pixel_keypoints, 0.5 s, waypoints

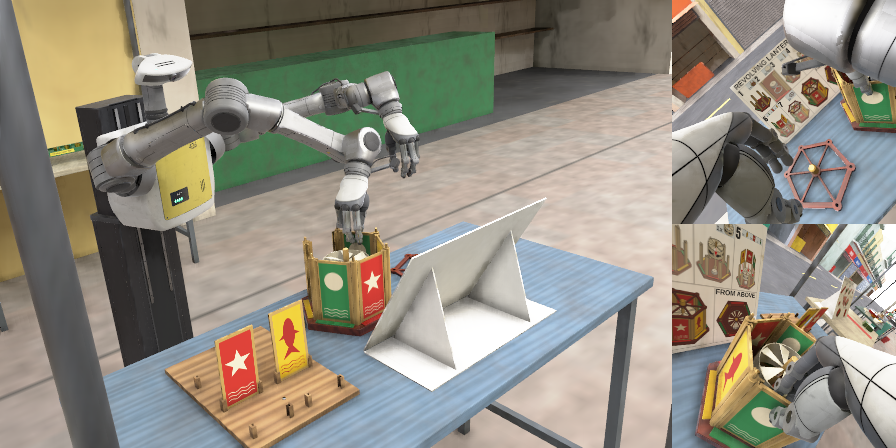R 50 31 1503, 5 95 31, -37 31 -88, 3, tips 17 39 134, 26 58 136, 7 59 135, -11 43 66. L 174 -147 1673, 7 93 36, -47 -29 84, 40, tips 14 -23 134, 26 -78 135, 7 -79 135, -11 -43 71. Base. Camera 728, -7 -93 -36

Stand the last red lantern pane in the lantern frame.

R511413469516483478510493462t498488501i500514500m500513501r500500504 L562352500556413502570421498t500501500i500500500m500500500r500500500 B500500500
